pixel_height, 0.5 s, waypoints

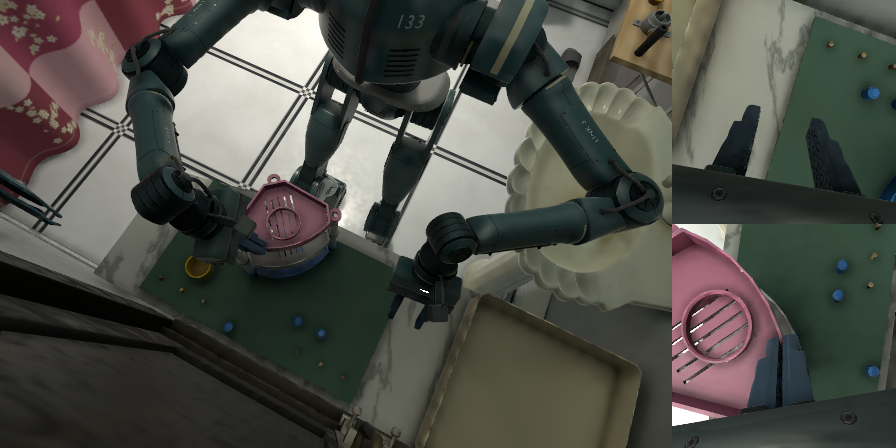R -112 673 205, 47 88 -6, -13 0 -99, 2. L 155 745 97, -17 88 -44, -93 0 37, 40. Base. Camera 899, 3 94 35, 100 -3 0

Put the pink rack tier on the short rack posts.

R260251220500491500499 L405315155 B500500500
